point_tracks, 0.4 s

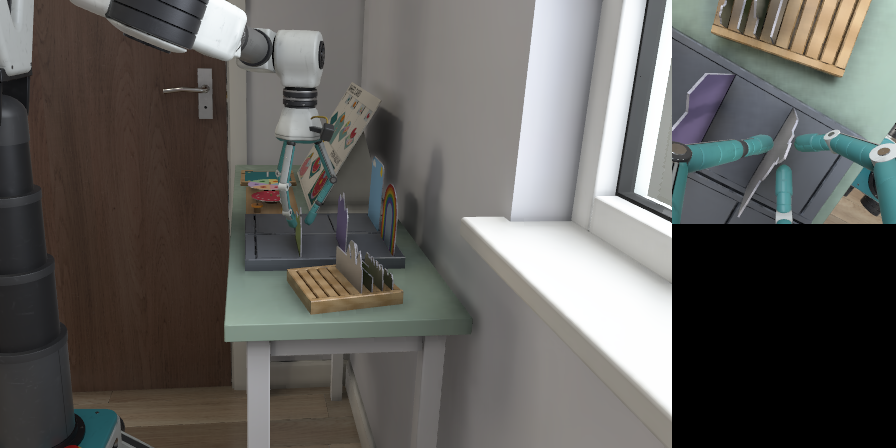R -69 -10 1203, -3 96 29, -99 0 -13, 23, tips 0 -18 199, 15 9 199, -16 9 199. Camera 1234, 3 -95 -30
0: (298.1, 152.6, 1.168)
1: (308.8, 217.7, 1.206)
2: (285.0, 217.8, 1.200)
3: (0.000, -0.018, 0.199)
4: (0.015, 0.009, 0.199)
5: (-0.016, 0.009, 0.199)

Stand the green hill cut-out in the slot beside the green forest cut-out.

0: (298.5, 154.7, 1.170)
1: (308.8, 219.7, 1.208)
2: (286.0, 219.8, 1.202)
3: (0.000, -0.016, 0.199)
4: (0.013, 0.008, 0.199)
5: (-0.014, 0.008, 0.199)
